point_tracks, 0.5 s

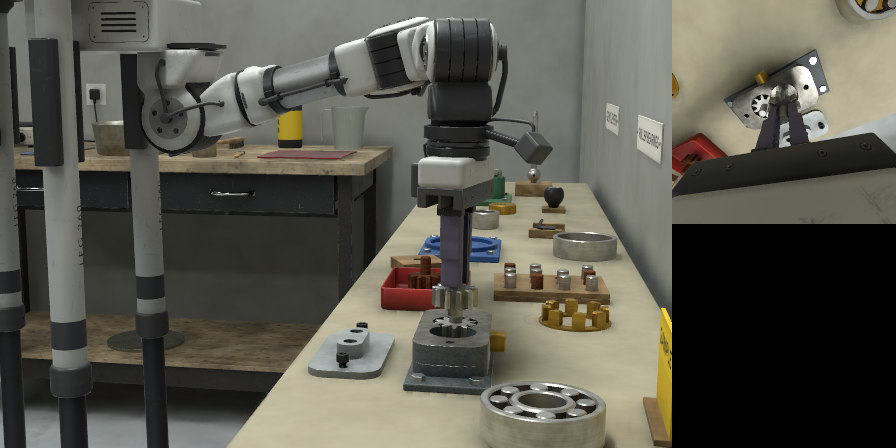R 123 50 1002, 0 99 15, -42 13 -90, 13. Base. Camera 1167, 0 -99 -16
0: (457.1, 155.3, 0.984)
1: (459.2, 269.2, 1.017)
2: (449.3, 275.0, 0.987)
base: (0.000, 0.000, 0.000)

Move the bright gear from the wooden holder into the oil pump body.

0: (455.4, 177.8, 0.987)
1: (456.0, 291.8, 1.015)
2: (449.3, 295.7, 0.997)
